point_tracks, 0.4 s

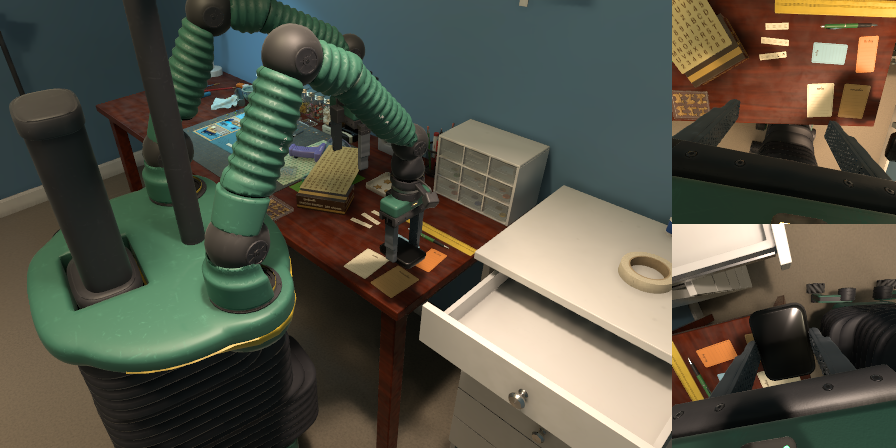R 149 54 1151, 2 81 58, -75 40 -53, 63. L 35 -176 1308, 2 81 58, 52 49 -70, 110. Base. Camera 887, -2 -81 -58
0: (404.8, 202.1, 1.081)
1: (414.3, 239.4, 1.173)
2: (389.0, 255.3, 1.129)
10: (348.4, 109.0, 1.238)
11: (363.1, 164.1, 1.262)
12: (335.3, 143.8, 1.353)
base: (0.000, 0.000, 0.000)

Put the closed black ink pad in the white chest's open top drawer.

0: (404.5, 202.0, 1.081)
1: (412.6, 240.2, 1.170)
2: (390.3, 254.2, 1.131)
10: (348.1, 108.9, 1.238)
11: (362.9, 163.9, 1.262)
12: (335.0, 143.7, 1.353)
base: (0.006, -0.081, 0.000)
